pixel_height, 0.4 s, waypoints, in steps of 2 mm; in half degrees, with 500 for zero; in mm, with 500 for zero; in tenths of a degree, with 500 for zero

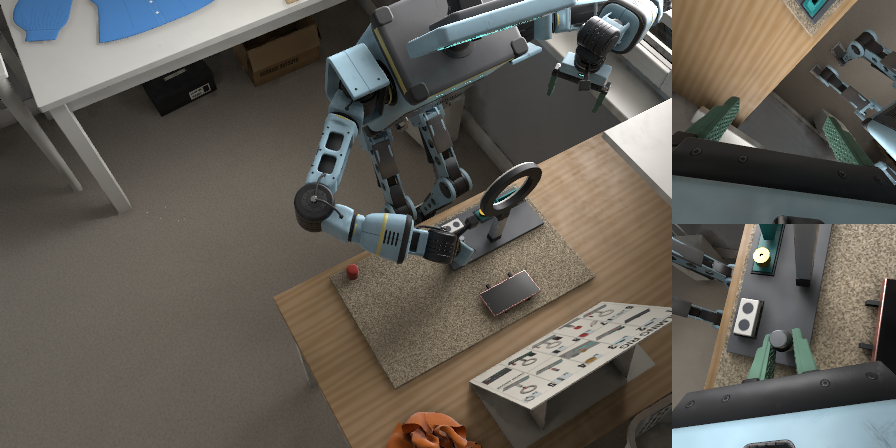R 251 1432 770, 37 82 45, 77 0 -64, 23. L 551 1227 1084, 0 100 0, -85 0 52, 110. Base. Camera 2267, -5 86 51, 100 5 0

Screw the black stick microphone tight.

R458244417500571500477 L572098520 B500500500
